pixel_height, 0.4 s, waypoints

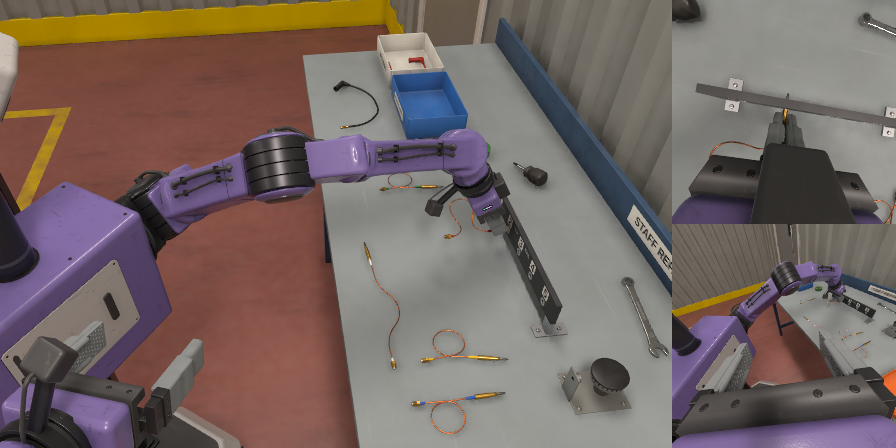R -191 457 314, 22 34 91, 97 -2 -23, 94. L 302 761 799, 48 88 5, 11 0 -99, 7. Camera 819, -1 69 73, 100 1 0

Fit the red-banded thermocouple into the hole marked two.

R144348362500500500500 L499225058500500498493
